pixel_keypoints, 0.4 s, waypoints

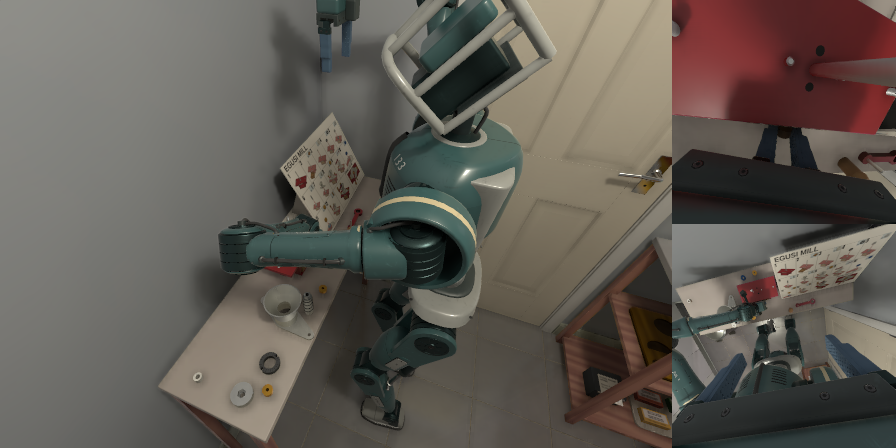R 2 -379 710, 0 72 69, 37 -65 67, 110. L -77 118 1045, 3 53 85, 36 -80 48, 17. Base. Camera 839, 0 -72 -69

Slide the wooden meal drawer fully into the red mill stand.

R499155502488264502509240502 L468524504473544502470554506 B500500500
